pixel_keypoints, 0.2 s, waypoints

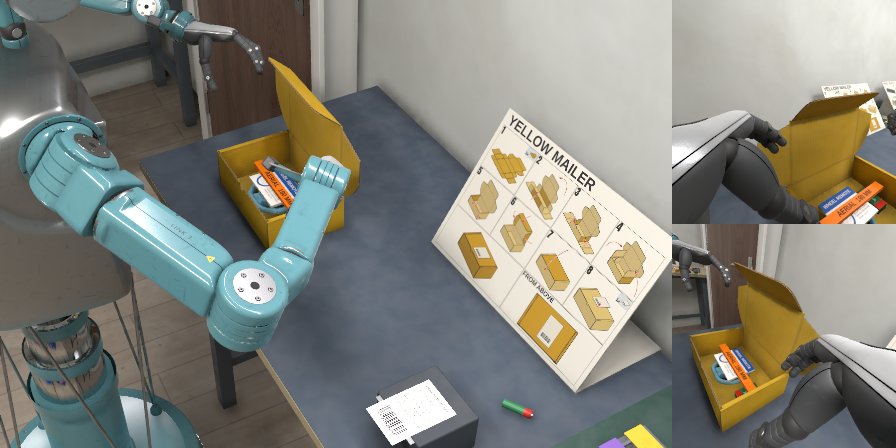R -51 -48 1620, -39 45 80, 52 -61 60, 82, tips 15 -2 125, 21 95 125, 4 95 125. L -201 -296 1848, 39 92 -1, -92 39 -6, 82, tips 16 2 124, 21 -95 126, 4 -95 125. Base. Camera 1214, 0 -75 -66

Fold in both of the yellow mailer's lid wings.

R500408495454466506493415497t500500500i500500500m500500500 L378203505380299508423270500t500500500i500501500m500500500 B500500500
